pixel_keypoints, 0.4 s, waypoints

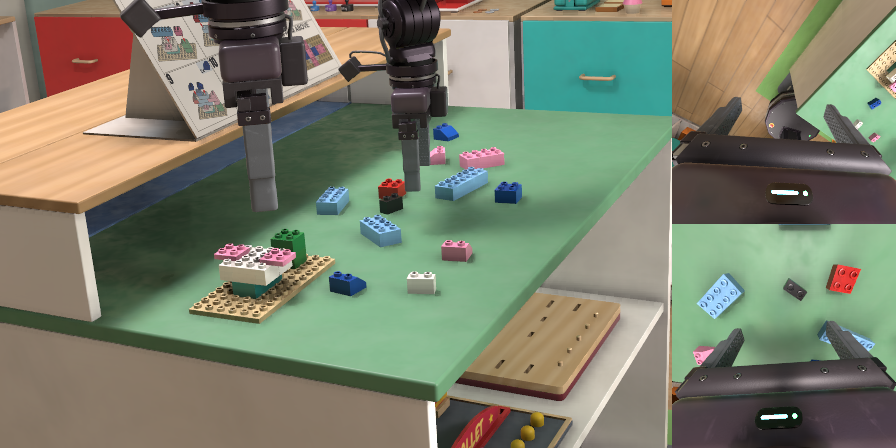R 114 -76 1556, 8 94 33, 19 -34 92, 110. L -63 -42 957, 8 94 33, -8 -33 94, 110. Base. Camera 519, -8 -94 -33

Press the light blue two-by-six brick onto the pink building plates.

R618286560598423568643389549 L413218500 B500500500
